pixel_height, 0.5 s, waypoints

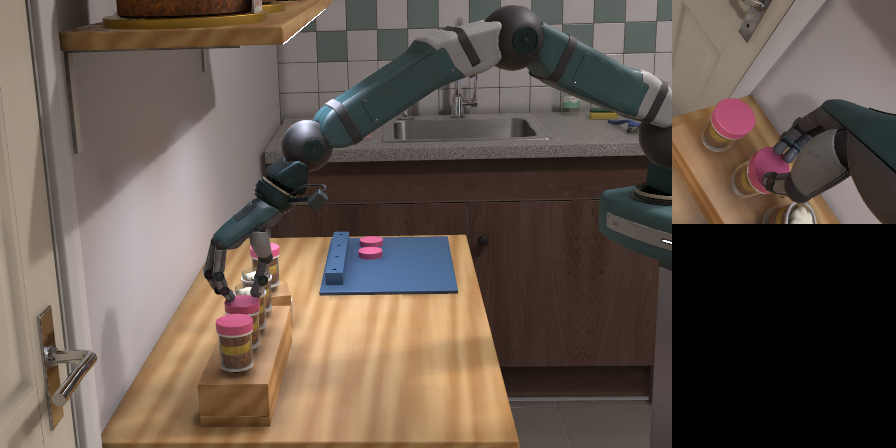R -156 480 1405, 1 100 0, -96 1 -27, 23, tips 15 28 124, 21 67 125, 4 67 125. Base. Camera 643, -1 26 96, 100 3 0

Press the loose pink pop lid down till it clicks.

R242294156500500500503t500498501i500501501m500501501 B500500500
